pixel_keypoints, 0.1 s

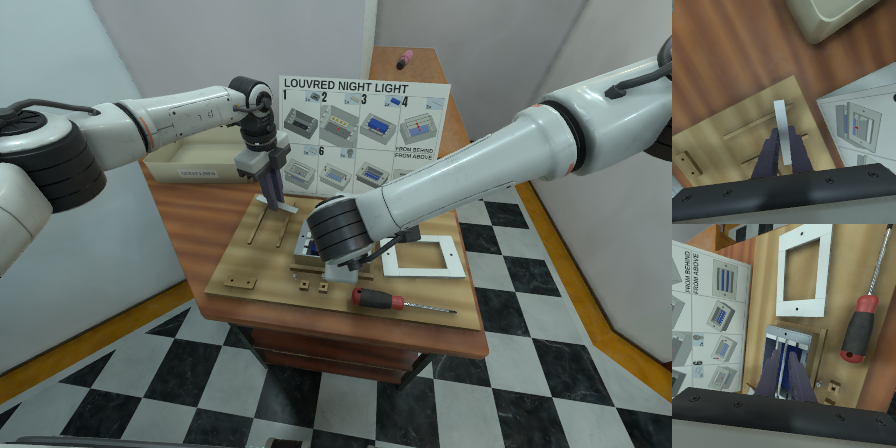R 25 38 533, 8 12 99, -11 99 -11, 18. L -152 -56 658, 1 67 75, 43 -67 60, 17. Base. Head 4 48. Camera 1300, 0 -67 -74

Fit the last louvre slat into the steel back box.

R496520443498501456500534460 L425388443441452437435462439 B500500500
